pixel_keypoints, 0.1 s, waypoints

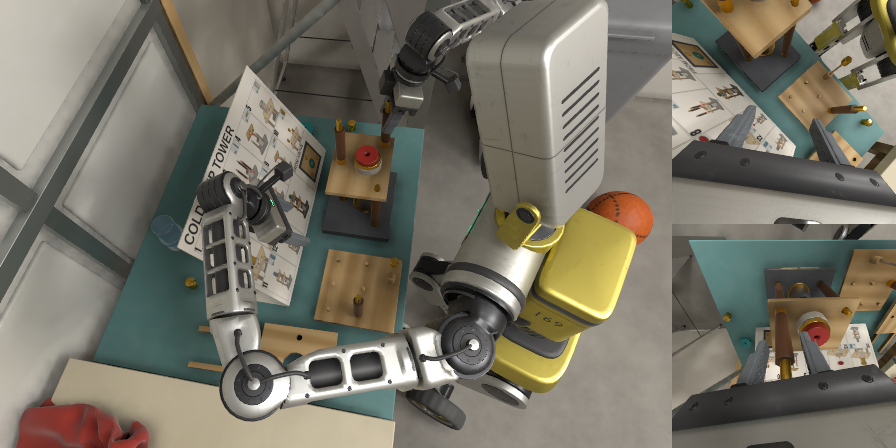R 109 -224 888, -23 45 86, 4 89 -45, 44. L -83 -1 840, 46 22 86, 42 80 -43, 76. Base. Camera 971, -5 -45 -89

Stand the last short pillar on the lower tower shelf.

R571267480550316483552351483 L421476500 B499500500
